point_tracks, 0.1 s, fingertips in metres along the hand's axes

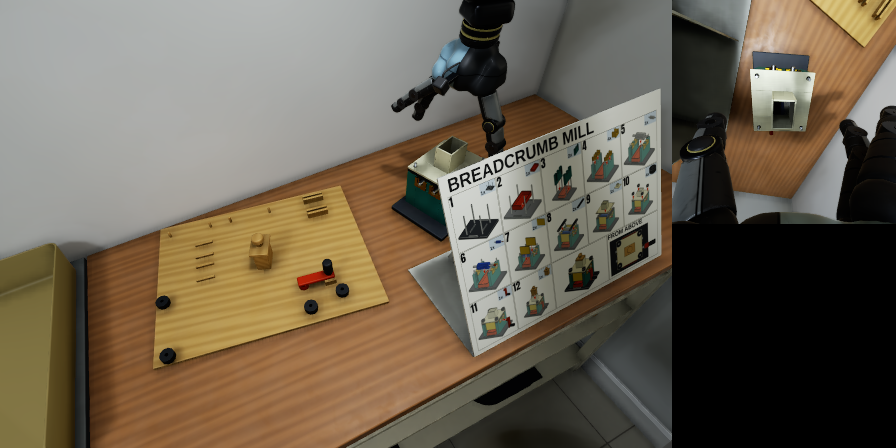R 231 -181 744, 4 62 78, -68 -56 48, 152, tips 0 -92 176, 30 123 159, 0 90 179, -30 122 159. Base. Camera 653, -8 -67 -74
0: (468.9, 71.3, 0.650)
1: (493.5, 149.8, 0.703)
2: (419.3, 110.6, 0.785)
3 thumb: (0.000, -0.092, 0.176)
4 index: (0.030, 0.123, 0.159)
5 middle: (0.000, 0.090, 0.179)
6 ring: (-0.030, 0.122, 0.159)
base: (0.000, 0.000, 0.000)

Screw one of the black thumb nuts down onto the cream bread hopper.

0: (468.7, 69.6, 0.646)
1: (493.2, 148.9, 0.699)
2: (419.1, 109.3, 0.781)
3 thumb: (0.000, -0.088, 0.175)
4 index: (0.030, 0.125, 0.157)
5 middle: (0.000, 0.085, 0.178)
6 ring: (-0.030, 0.125, 0.158)
